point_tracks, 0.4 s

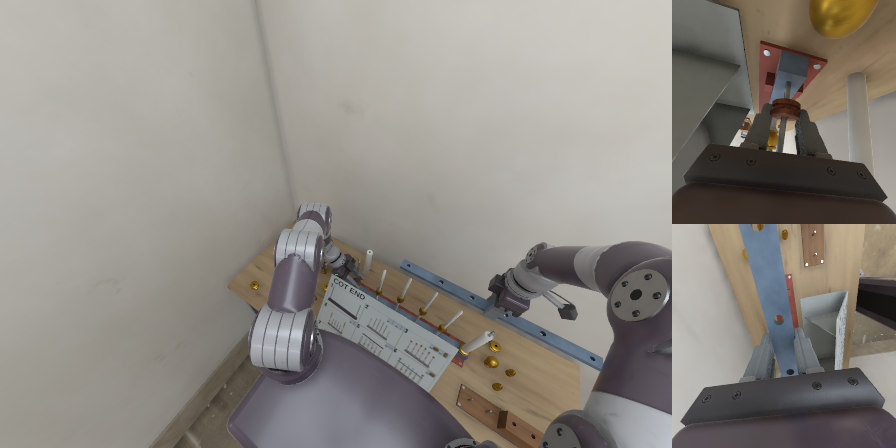R 415 222 618, 0 66 75, -55 62 -55, 30. L 91 240 966, 62 72 31, 48 -67 57, 35. Base. Camera 974, 0 -65 -76
0: (518.4, 286.1, 0.528)
1: (493.1, 299.2, 0.631)
2: (489.7, 314.6, 0.604)
10: (339.1, 261.6, 0.928)
11: (359.7, 275.5, 0.981)
12: (354.1, 286.3, 0.950)
base: (0.000, 0.000, 0.000)

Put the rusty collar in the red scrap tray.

0: (519.1, 285.9, 0.526)
1: (492.5, 303.5, 0.621)
2: (491.2, 309.8, 0.610)
10: (339.1, 249.2, 0.862)
11: (359.7, 268.0, 0.905)
12: (357.4, 272.4, 0.893)
